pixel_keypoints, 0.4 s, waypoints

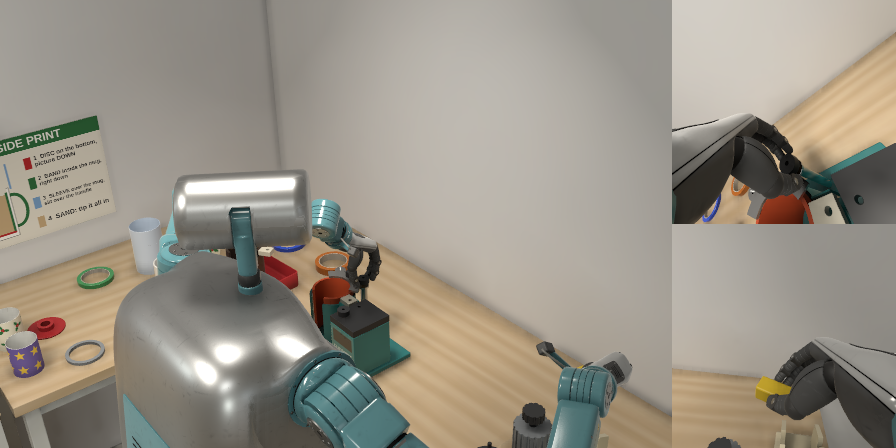R 440 268 1420, -8 36 93, 90 -37 22, 19, tips 16 29 124, 21 62 125, 4 63 126. L 63 126 1894, 4 88 48, -67 38 -64, 31, tips 15 -24 125, 24 -70 125, 7 -70 126. Base. Camera 1172, -5 -88 -47

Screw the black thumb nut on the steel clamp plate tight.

R779708500746733501758725499t502516496i500490497m500495498 L525511500526586499527572500t500494500i500505500m500506500
